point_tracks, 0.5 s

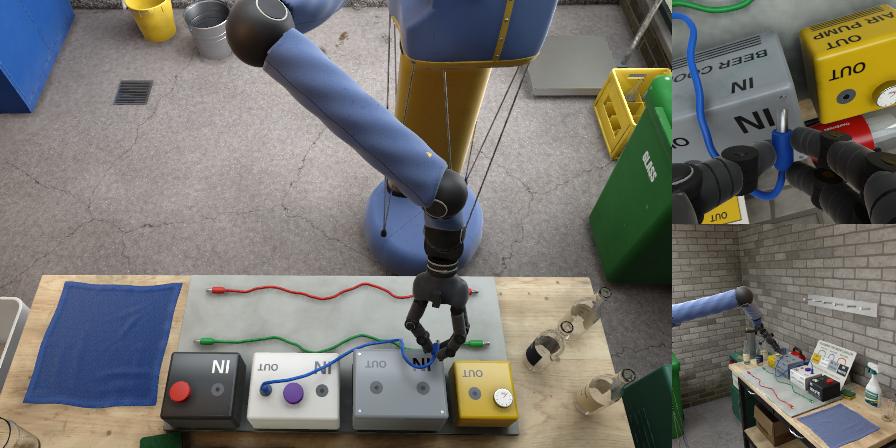R 212 256 1101, 2 92 38, 94 12 -33, 8, tips 0 -18 176, 15 14 178, -15 12 178. Base. Camera 1283, -2 -53 -85
0: (439.1, 295.2, 1.055)
1: (429.0, 343.4, 1.105)
2: (442.4, 346.1, 1.096)
3: (0.000, -0.018, 0.176)
4: (0.015, 0.014, 0.178)
5: (-0.015, 0.012, 0.178)
base: (0.000, 0.000, 0.000)

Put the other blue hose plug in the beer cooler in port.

0: (427.7, 322.9, 1.043)
1: (420.9, 377.2, 1.071)
2: (430.8, 377.4, 1.070)
3: (0.000, 0.015, 0.159)
4: (0.015, -0.010, 0.166)
5: (-0.015, -0.013, 0.165)
